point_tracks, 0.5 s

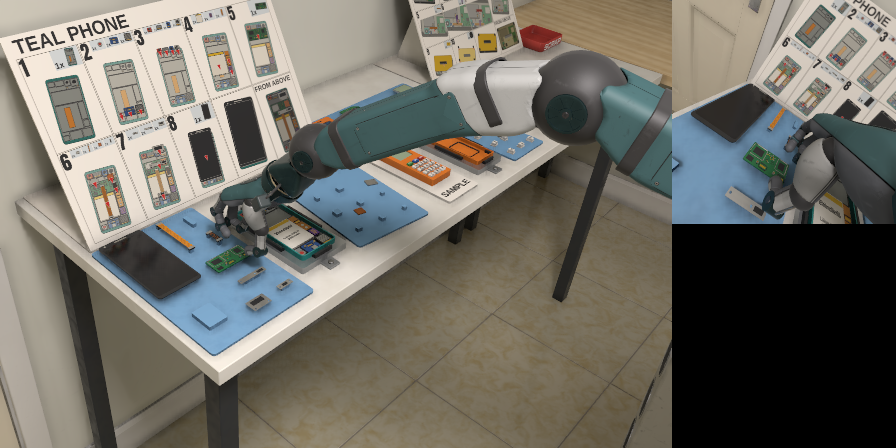R -155 35 1103, -18 87 46, -72 -44 54, 25, tips 16 17 109, 17 72 107, 6 43 74. Base. Camera 1507, 7 -81 -58
0: (244.9, 176.4, 1.048)
1: (245.1, 252.1, 1.091)
2: (226.3, 238.9, 1.115)
3: (0.016, 0.017, 0.109)
4: (0.017, 0.072, 0.107)
5: (0.006, 0.043, 0.074)
base: (0.000, 0.000, 0.000)

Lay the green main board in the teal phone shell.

0: (238.6, 183.3, 1.048)
1: (238.7, 258.3, 1.092)
2: (220.6, 245.7, 1.115)
3: (0.017, 0.020, 0.106)
4: (0.016, 0.073, 0.108)
5: (0.006, 0.044, 0.075)
base: (0.000, 0.000, 0.001)
